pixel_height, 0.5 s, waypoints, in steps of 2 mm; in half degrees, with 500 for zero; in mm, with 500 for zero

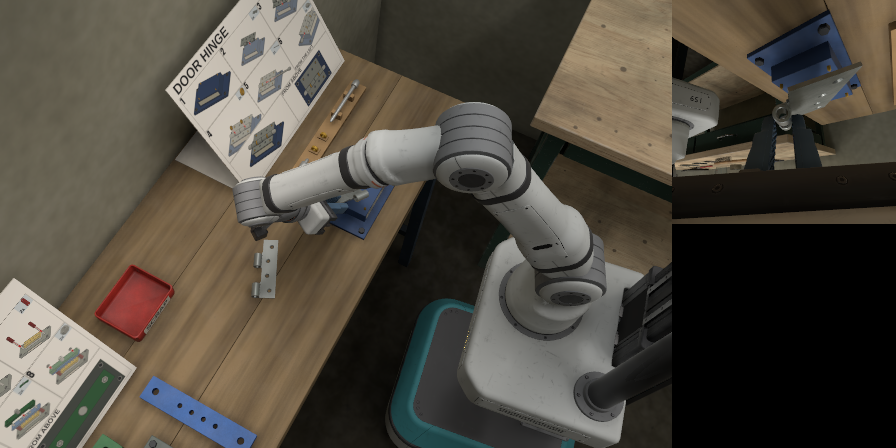R 28 1087 592, 60 70 38, -54 0 84, 15. Camera 2069, 2 89 45, 100 -2 0

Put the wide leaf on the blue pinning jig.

R352192474500443500485
